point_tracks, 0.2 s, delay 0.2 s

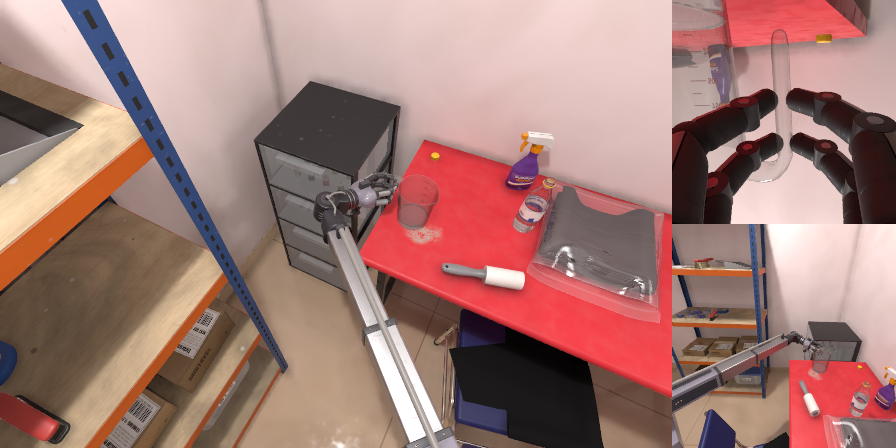R 177 -125 1173, 84 -32 45, -53 -67 52, 5, tips 18 -11 146, 18 10 146, -18 12 146, -18 -9 146. Camera 976, -4 -59 -81
0: (360.1, 194.3, 1.119)
1: (392.7, 186.1, 1.166)
2: (388.0, 181.4, 1.179)
3: (0.018, -0.011, 0.146)
4: (0.018, 0.010, 0.146)
5: (-0.018, 0.012, 0.146)
6: (-0.018, -0.009, 0.146)

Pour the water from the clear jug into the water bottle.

0: (360.4, 186.5, 1.090)
1: (393.3, 178.0, 1.139)
2: (389.4, 174.1, 1.149)
3: (0.018, -0.002, 0.141)
4: (0.018, -0.005, 0.139)
5: (-0.018, -0.004, 0.139)
6: (-0.018, 0.007, 0.139)
